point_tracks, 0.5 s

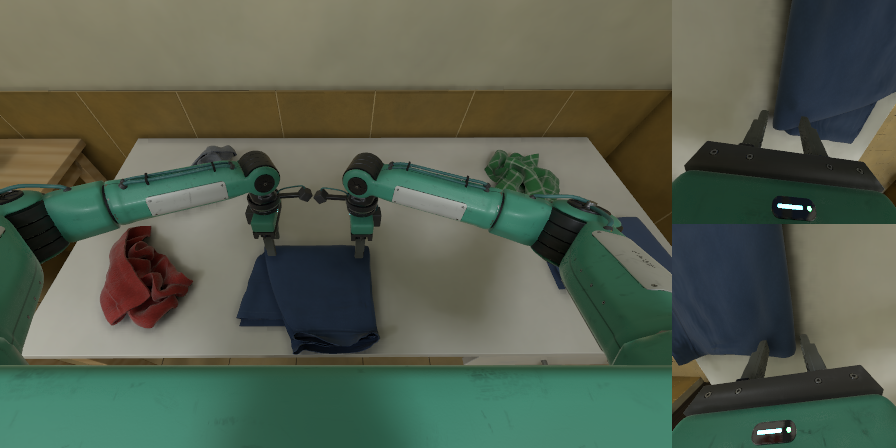R 56 52 735, 0 72 69, -1 -69 72, 46. L -157 47 737, 0 72 69, 0 69 -72, 46. Base. Head 0 54. Camera 1476, 0 -58 -82
0: (360.1, 207.5, 0.653)
1: (358.2, 254.1, 0.712)
2: (356.6, 234.4, 0.759)
10: (264.7, 205.4, 0.654)
11: (270.3, 251.9, 0.714)
12: (274.4, 232.4, 0.761)
base: (0.000, 0.000, 0.000)
head: (0.000, 0.950)

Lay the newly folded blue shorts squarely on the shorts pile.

0: (360.0, 216.2, 0.673)
1: (357.8, 260.4, 0.733)
2: (356.2, 241.2, 0.780)
10: (266.8, 214.3, 0.675)
11: (272.3, 258.1, 0.736)
12: (275.9, 239.5, 0.782)
head: (-0.001, 0.950)
